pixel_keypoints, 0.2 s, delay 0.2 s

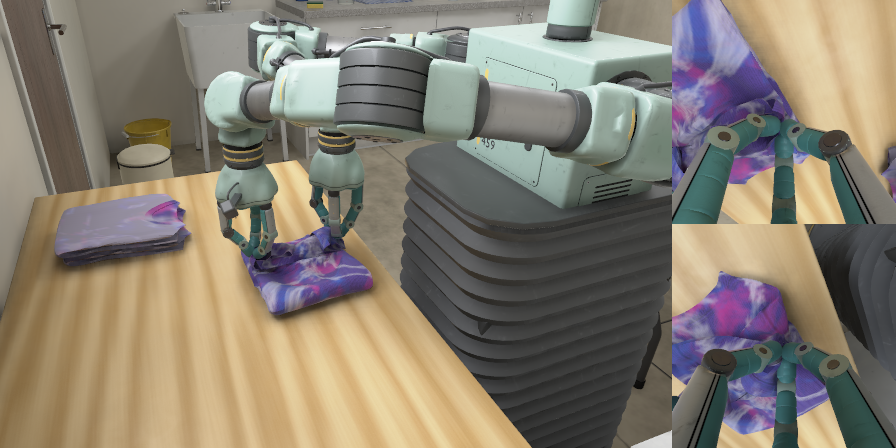R 1 9 914, 0 87 49, 80 29 -53, 0, tips 0 -11 146, 5 3 147, -5 6 145. L -137 38 862, 0 88 48, -92 19 -34, 0, tips 0 4 147, 10 -6 147, -6 -4 146. Base. Camera 509, 0 -87 -49

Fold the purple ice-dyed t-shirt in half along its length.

R503417491493507499512518485t500521487i473483476m522484482 L411439495404543492431535501t500478485i472516479m526515480 B500500500
